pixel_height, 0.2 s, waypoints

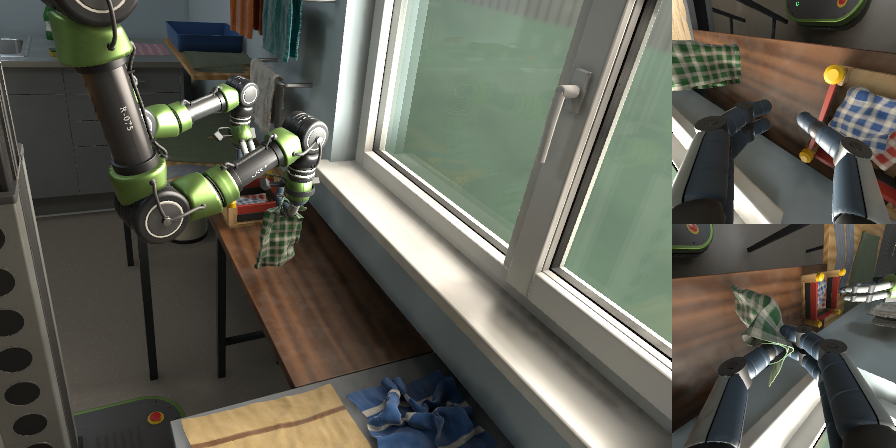R -65 576 1133, -26 74 63, -28 -68 68, 0, tips 0 -4 146, 12 4 148, -12 6 148. L -194 637 1423, 26 82 -51, -39 57 73, 28, tips 0 23 146, 12 -22 146, -12 -22 147. Base. Camera 822, 5 48 88, 99 -10 0

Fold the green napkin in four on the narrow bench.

R284201250498500500500t500532478i500473483m500472484 L247171186500503499499t500500500i500500500m500500500 B500500500
